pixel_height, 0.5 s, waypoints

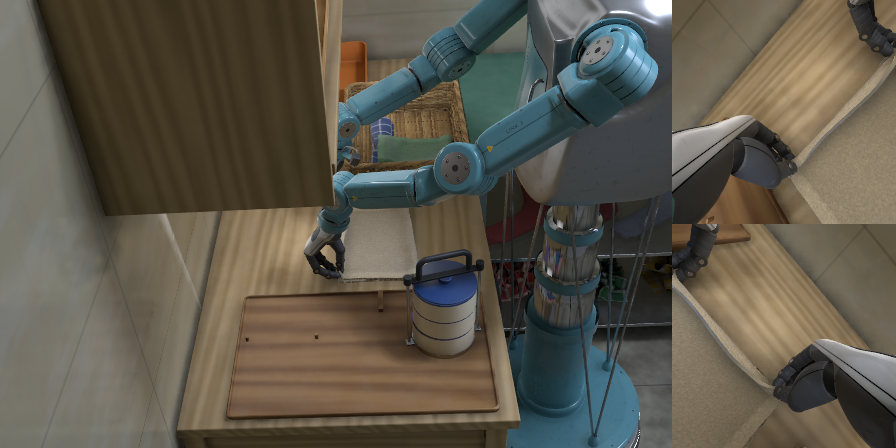R -80 1195 1545, 39 92 3, -92 39 -7, 0, tips 15 47 122, 21 57 125, 4 55 124. L -84 1195 1320, 39 92 -5, 91 -39 -11, 0, tips 18 -45 122, 22 -57 126, 4 -51 123. Base. Camera 1221, -5 63 78, 100 7 0

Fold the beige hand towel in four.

R335205025499499506505t500489502i500502500m500503501 L334269023501500505505t497508502i499499500m500493502 B500500500
